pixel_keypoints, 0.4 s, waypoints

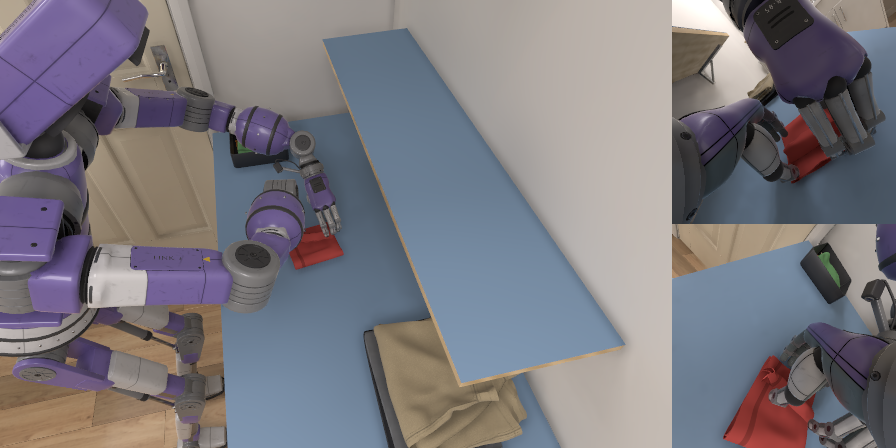R -117 24 1172, 26 73 63, -31 -56 77, 50, tips 15 15 124, 21 79 126, 4 79 125, -13 80 122. L -30 3 1186, 21 77 60, -30 -53 79, 50, tips 15 -14 125, 21 -79 126, 4 -79 125, -12 -80 122. Base. Camera 1700, -3 -65 -76

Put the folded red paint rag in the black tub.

R443466488460523504454500494t500501500i500500500m500500500r500500500 L478453485484491491491513500t500500500i500500500m500500500r500500500 B500500500
